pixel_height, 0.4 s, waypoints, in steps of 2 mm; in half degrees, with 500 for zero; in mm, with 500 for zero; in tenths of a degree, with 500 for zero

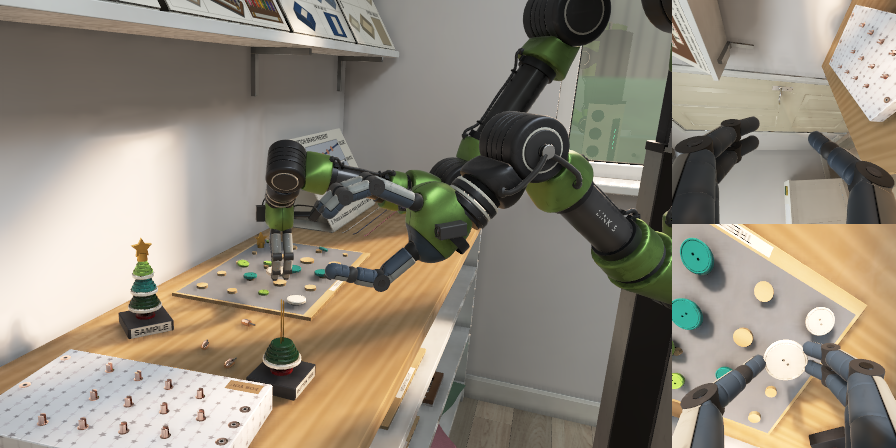R -105 396 1091, -1 100 0, 26 1 -96, 40, tips 0 -28 145, 12 28 146, -12 29 147. L 6 173 570, -96 13 -26, 13 99 3, 53, tips 0 35 145, 12 -35 146, -12 -35 146. Base. Camera 1265, 1 26 96, 100 -4 0

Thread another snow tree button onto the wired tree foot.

R274267455499488499485t500516495i500488497m500487497 L335238546500500500501t500500500i500500500m500500500 B500500500
